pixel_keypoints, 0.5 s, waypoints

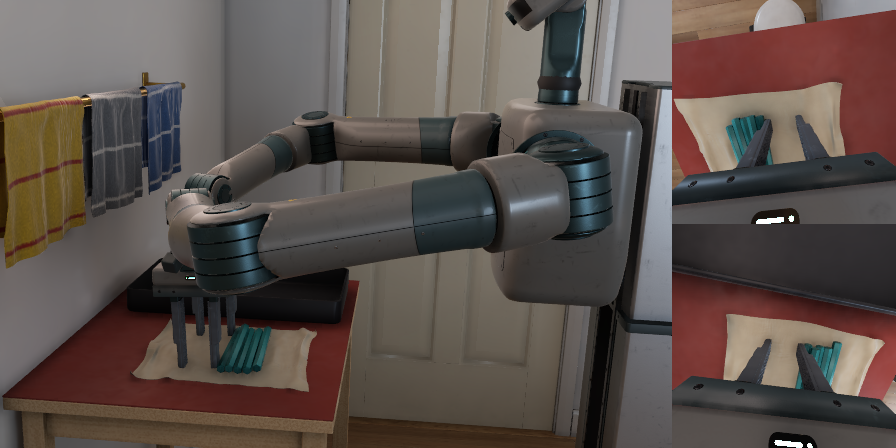R -227 197 1426, 2 97 23, 100 0 -6, 47. L -234 230 1284, 1 97 23, -100 0 5, 44. Base. Camera 539, 3 -97 -23

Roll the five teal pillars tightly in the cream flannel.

R382563500366654500403654500 L363599500346699500386700500 B500500500
